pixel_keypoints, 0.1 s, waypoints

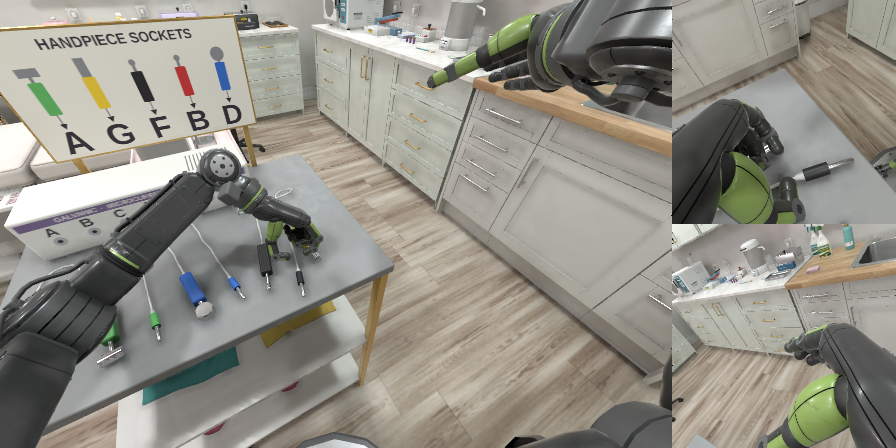R 170 -204 345, -50 -13 86, 79 -48 38, 96, tips 15 -12 123, 21 106 124, 4 106 125, -13 107 122, -28 104 102. L -77 71 540, 13 94 33, -95 21 -23, 13, tips 17 -26 106, 17 -66 108, 7 -44 74, -10 -40 66, -21 -39 59. Base. Camera 1307, 0 -72 -69

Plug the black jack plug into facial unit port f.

R749191499601283499654249499 L450469506455556507468551504t500498499i500501500m500500500r501500500l500500500 B500500500
